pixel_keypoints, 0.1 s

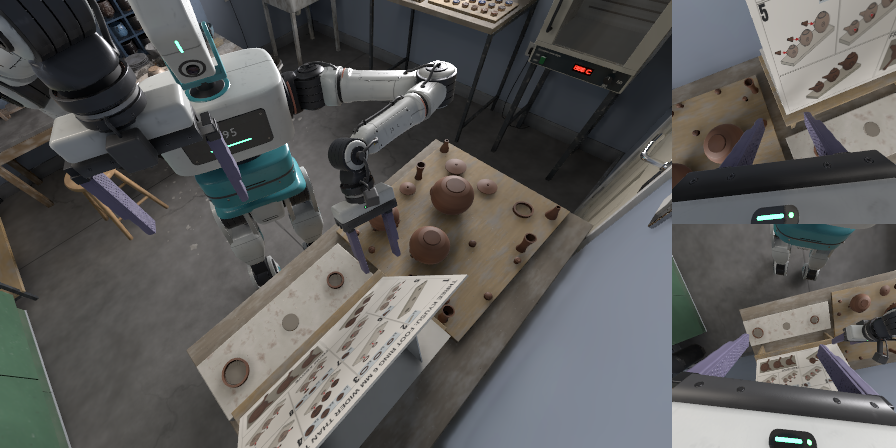R -206 -25 443, 9 54 84, 93 -36 13, 128. L 103 80 703, 31 83 47, -87 44 -21, 74. Base. Camera 836, -9 -54 -84

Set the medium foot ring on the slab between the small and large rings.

R309381500309500500408448500 L550471514548550512579518517 B500500500
